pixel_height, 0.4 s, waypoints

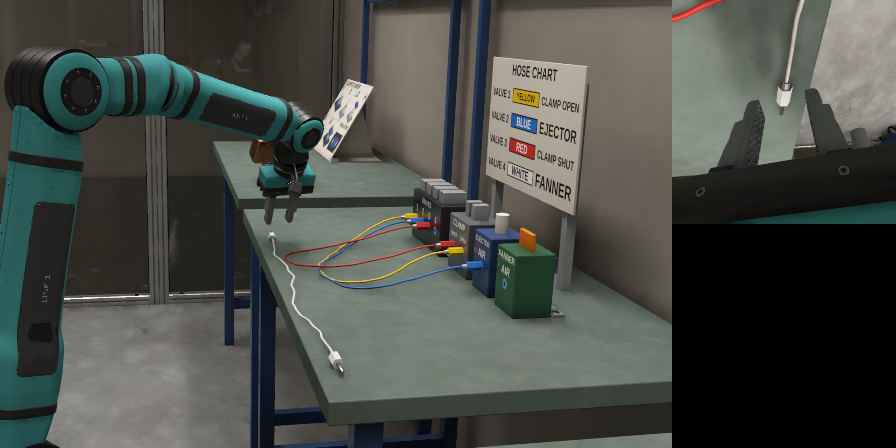R -112 399 1764, -18 91 38, -90 1 -44, 38. Camera 463, 1 23 97, 100 -3 0

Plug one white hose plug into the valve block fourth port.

R268219056500479501500
